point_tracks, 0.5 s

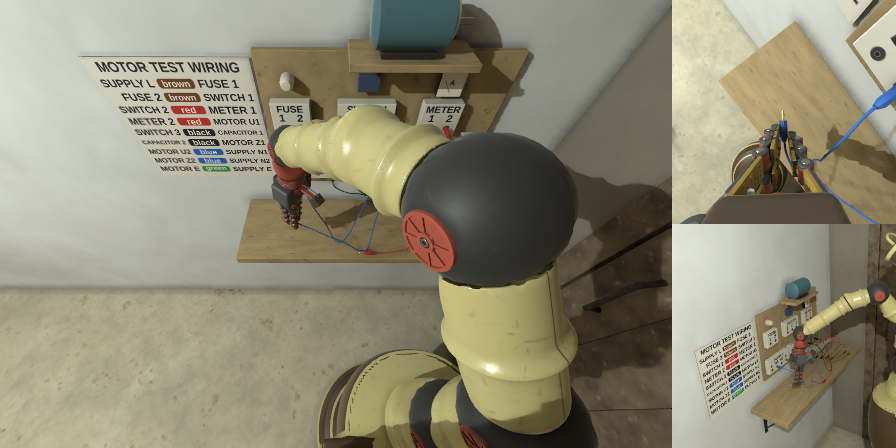R -121 -15 770, -10 50 86, 58 -67 46, 12. Base. Camera 742, 0 -59 -81
0: (291.6, 192.7, 0.667)
1: (289.5, 221.4, 0.762)
2: (296.6, 214.1, 0.777)
base: (0.000, 0.000, 0.000)

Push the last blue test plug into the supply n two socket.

0: (305.9, 167.9, 0.631)
1: (304.2, 196.7, 0.735)
2: (310.5, 193.6, 0.741)
